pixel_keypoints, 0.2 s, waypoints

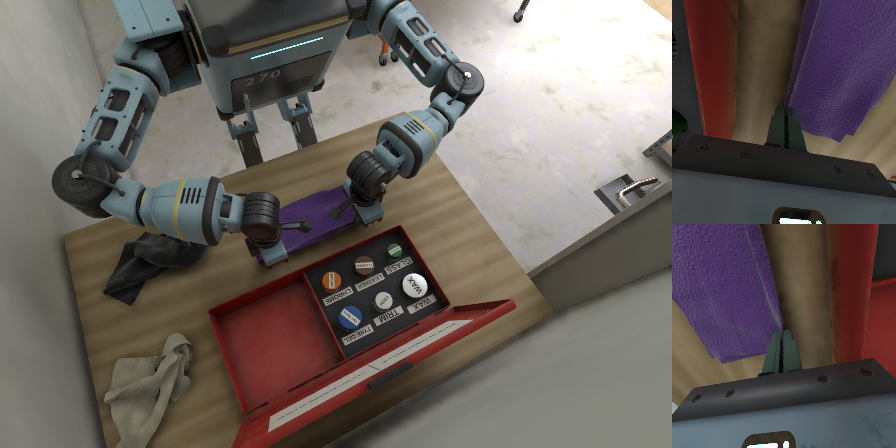R -151 78 889, -4 45 89, 44 81 -39, 2. L 58 -11 946, -5 44 90, -44 -81 38, 2. Base. Camera 1690, 5 -45 -89

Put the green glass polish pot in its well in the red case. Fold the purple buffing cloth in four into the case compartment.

R434527502439554500441561503 L530467502521495504527509500 B500500500
